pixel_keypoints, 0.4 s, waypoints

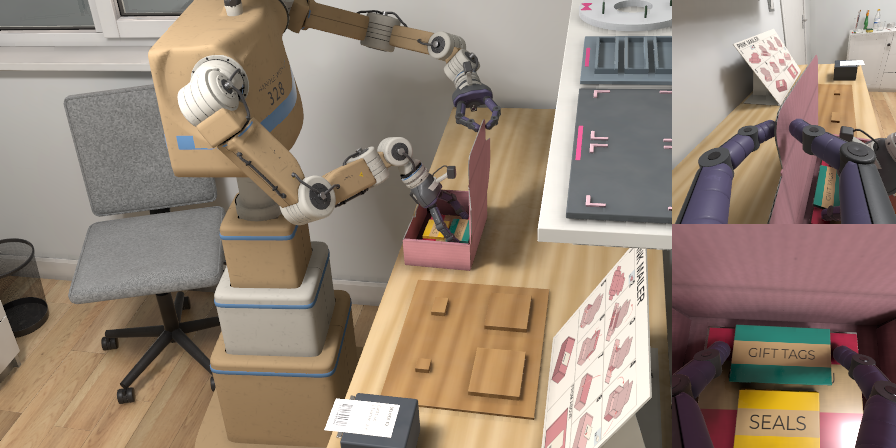R 283 9 2027, 64 73 24, -30 52 -80, 94, tips 0 -57 146, 0 53 147. L 328 -221 1971, 9 68 -73, -98 19 6, 9, tips 0 13 146, 0 -12 147. Base. Camera 1140, -11 -84 -53

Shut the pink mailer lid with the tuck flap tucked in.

R589447500626484502617525498t500498500i500506500 L633306500640353500649350500t500493499i500509499 B500500500
